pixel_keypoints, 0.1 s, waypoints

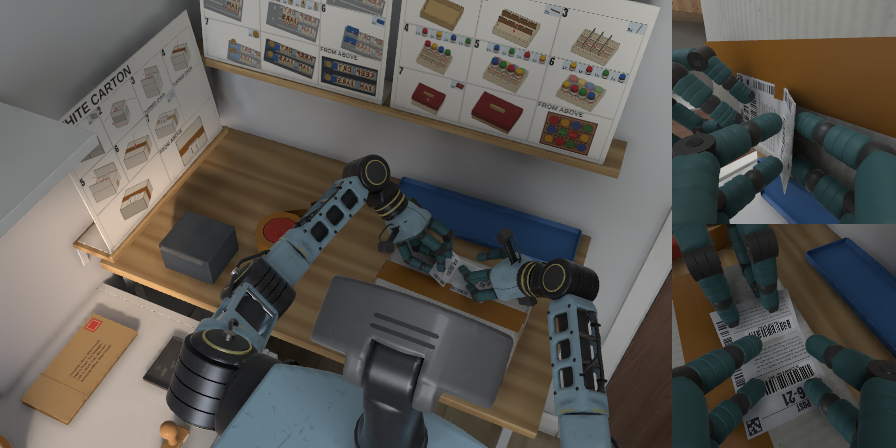R 260 89 1261, -46 -1 89, 79 -46 41, 30, tips 19 -23 131, 19 23 131, -19 23 131, -19 -22 131. L 196 70 1286, 64 71 29, -61 25 75, 7, tips 18 15 129, 19 -9 128, -19 -9 128, -19 11 129. Base. Camera 1993, -1 -68 -74

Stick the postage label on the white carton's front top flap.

R684582505630583506647566504t500500500i500500500m500501502r500495501 L563486502594557506611549495t500506501i500489503m500488503r500513503 B500500500
